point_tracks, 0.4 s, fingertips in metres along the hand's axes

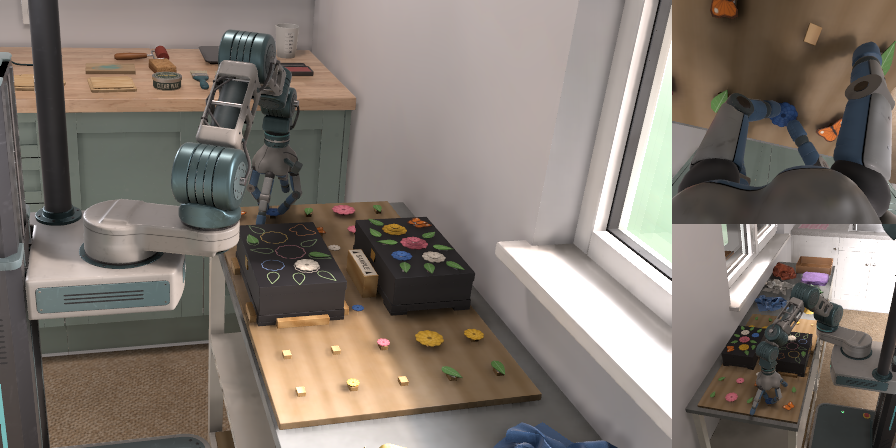R -150 -42 1970, -8 91 42, -97 -16 16, 20, tips 0 -20 157, 109 0 150, 0 20 156, -110 0 149. Base. Camera 837, 7 -91 -42
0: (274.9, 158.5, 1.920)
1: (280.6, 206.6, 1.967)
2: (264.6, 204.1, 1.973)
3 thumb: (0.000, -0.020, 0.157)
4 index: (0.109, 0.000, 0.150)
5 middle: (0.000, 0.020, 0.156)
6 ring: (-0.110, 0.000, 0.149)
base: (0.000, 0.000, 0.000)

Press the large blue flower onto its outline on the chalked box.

0: (275.9, 140.9, 1.853)
1: (278.8, 190.7, 1.901)
2: (268.4, 189.0, 1.905)
3 thumb: (0.000, -0.015, 0.155)
4 index: (0.102, 0.000, 0.154)
5 middle: (0.000, 0.012, 0.153)
6 ring: (-0.108, 0.000, 0.151)
